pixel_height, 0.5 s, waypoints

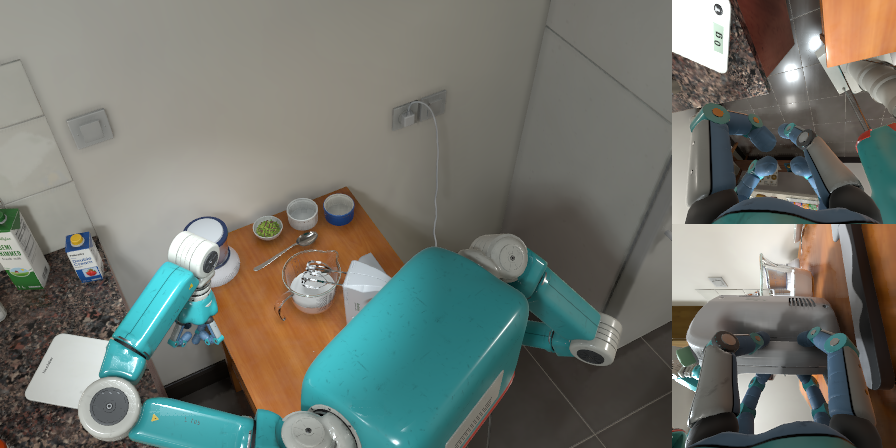R 95 1492 1014, -97 1 24, -16 71 -69, 43, tips 0 -29 122, 28 0 122, 0 28 122, -28 0 122. L -310 1180 742, -14 97 -20, 54 25 81, 6, tips 0 0 123, 19 0 91, 0 -19 91, -19 0 91. Base. Camera 1561, -2 75 66, 100 3 0

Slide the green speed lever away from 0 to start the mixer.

R396276149501476498485t500529484i459500473m500460474r541500473 L195338381t500500500i500500500m500500500r500500500 B500500499
